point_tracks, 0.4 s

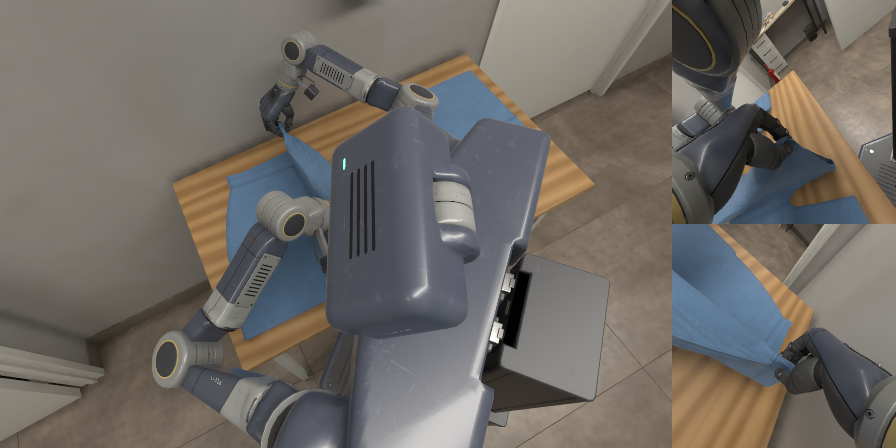R -141 -261 1114, 17 40 90, -87 49 -5, 1, tips 17 41 123, 22 58 126, 3 57 126, -12 48 122, -27 50 109. L 60 19 840, 21 37 90, -86 50 -1, 0, tips 17 -42 123, 21 -56 126, 8 -56 126, -13 -49 121, -28 -50 109. Base. Camera 1794, -7 -45 -89
0: (270.3, 99.3, 1.006)
1: (287.4, 126.8, 1.115)
2: (280.6, 130.5, 1.114)
3: (0.017, 0.041, 0.123)
4: (0.022, 0.058, 0.126)
5: (0.003, 0.057, 0.126)
6: (-0.012, 0.048, 0.122)
7: (-0.027, 0.050, 0.109)
10: (354.3, 208.5, 0.732)
11: (359.6, 234.3, 0.840)
12: (367.9, 229.5, 0.840)
13: (0.017, -0.042, 0.123)
14: (0.021, -0.056, 0.126)
15: (0.008, -0.056, 0.126)
16: (-0.013, -0.049, 0.121)
17: (-0.028, -0.050, 0.109)
base: (0.000, 0.000, 0.000)

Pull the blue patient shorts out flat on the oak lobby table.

0: (260.7, 103.9, 1.002)
1: (281.3, 129.3, 1.111)
2: (275.1, 133.1, 1.111)
3: (0.021, 0.079, 0.099)
4: (0.019, 0.030, 0.112)
5: (0.005, 0.042, 0.118)
10: (333.2, 218.4, 0.727)
11: (344.7, 241.2, 0.836)
12: (352.9, 236.2, 0.835)
13: (0.021, -0.079, 0.099)
14: (0.020, -0.031, 0.113)
15: (0.005, -0.042, 0.119)
16: (-0.013, -0.048, 0.121)
17: (-0.028, -0.051, 0.109)
